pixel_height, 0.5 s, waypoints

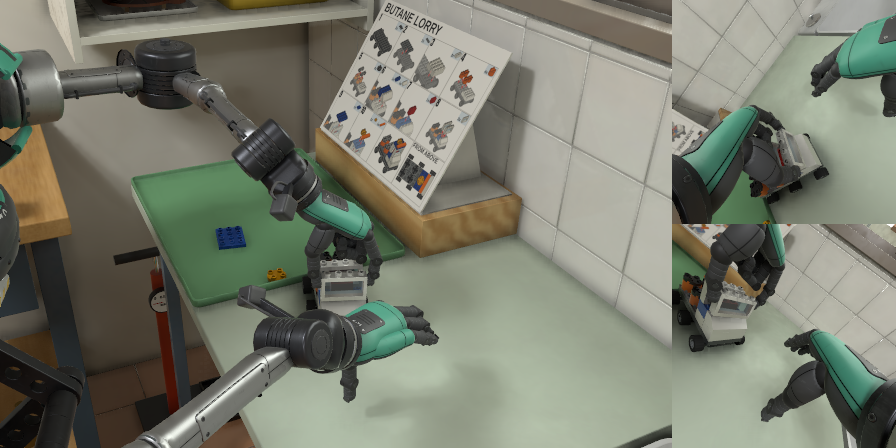R 64 610 726, 21 92 32, 68 -38 63, 96, tips 15 -12 123, 21 106 124, 4 106 125, -13 107 122, -28 104 102. L 17 566 847, -1 100 4, -99 0 -12, 38, tips 15 -11 124, 16 -83 125, 7 -45 63, -10 -43 56, -22 -42 51. Base. Camera 674, 1 49 87, 100 -1 0

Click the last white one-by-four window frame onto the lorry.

R380359065r500500500 L342276106499497499485t503464491i503534492m500500500r500501500l501501500
